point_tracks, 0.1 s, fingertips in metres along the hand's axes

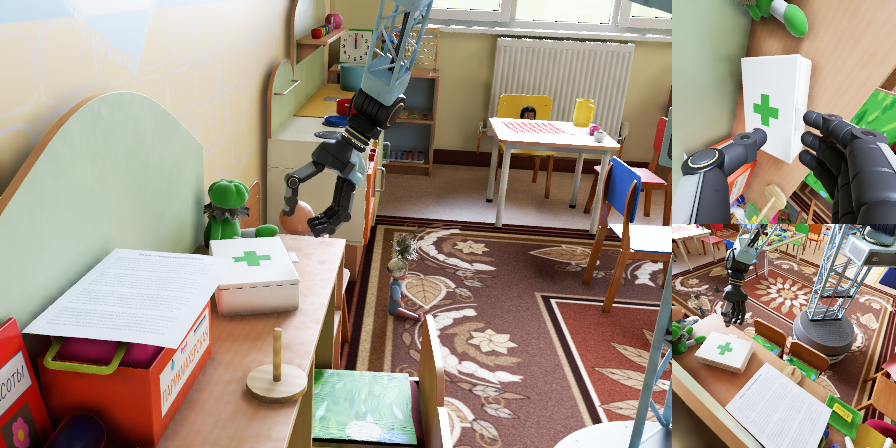R -66 -18 1412, -55 82 16, 80 47 39, 45, tips 0 -35 175, 30 33 178, 0 33 178, -30 33 178. Camera 628, 4 -94 -34
0: (335.5, 166.9, 1.394)
1: (291.1, 207.1, 1.400)
2: (316.2, 221.6, 1.425)
3 thumb: (0.000, -0.035, 0.175)
4 index: (0.030, 0.033, 0.178)
5 middle: (0.000, 0.033, 0.178)
6 ring: (-0.030, 0.033, 0.178)

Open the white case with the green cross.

0: (335.4, 169.2, 1.395)
1: (290.6, 209.0, 1.401)
2: (316.0, 223.9, 1.426)
3 thumb: (0.000, -0.035, 0.176)
